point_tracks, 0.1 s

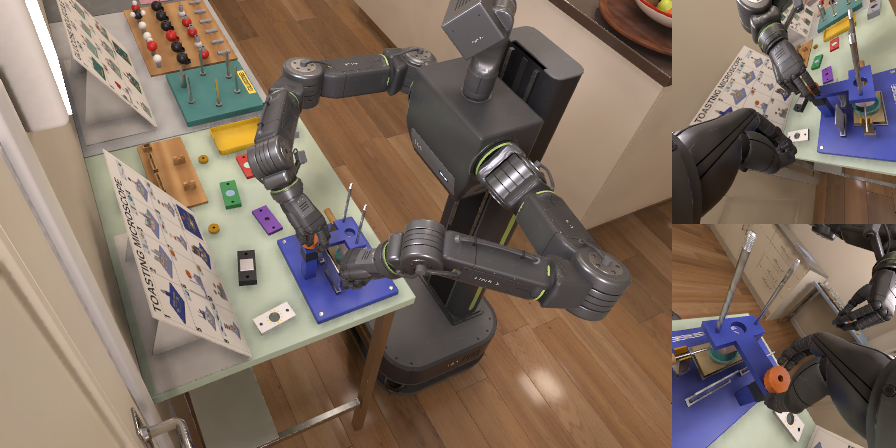R -54 31 1151, -6 64 76, 76 53 -38, 40, tips 13 13 104, 20 65 105, 6 66 105, -8 34 55, -18 33 50. L 40 108 1019, -7 64 76, 92 34 -20, 0, tips 12 -35 104, 20 -42 105, 5 -42 105, -8 -35 51, -18 -34 46. Base. Camera 1046, 6 -64 -76
0: (310.9, 198.9, 1.059)
1: (298.7, 230.2, 1.162)
2: (319.9, 245.7, 1.139)
3: (0.013, 0.013, 0.104)
4: (0.020, 0.065, 0.105)
5: (0.006, 0.066, 0.105)
6: (-0.008, 0.034, 0.055)
7: (-0.018, 0.033, 0.050)
10: (363.7, 241.3, 0.928)
11: (361.7, 283.4, 1.017)
12: (351.6, 279.5, 1.021)
13: (0.012, -0.035, 0.104)
14: (0.020, -0.042, 0.105)
15: (0.005, -0.042, 0.105)
16: (-0.008, -0.035, 0.051)
17: (-0.018, -0.034, 0.046)
base: (0.000, 0.000, 0.000)

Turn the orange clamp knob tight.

0: (311.1, 198.9, 1.059)
1: (300.2, 231.3, 1.160)
2: (318.4, 244.6, 1.141)
3: (0.013, 0.018, 0.104)
4: (0.020, 0.060, 0.105)
5: (0.006, 0.061, 0.105)
10: (363.7, 241.5, 0.928)
11: (361.7, 283.5, 1.017)
12: (351.6, 279.6, 1.021)
13: (0.013, -0.039, 0.103)
14: (0.019, -0.039, 0.104)
15: (0.005, -0.040, 0.104)
17: (-0.017, -0.034, 0.046)
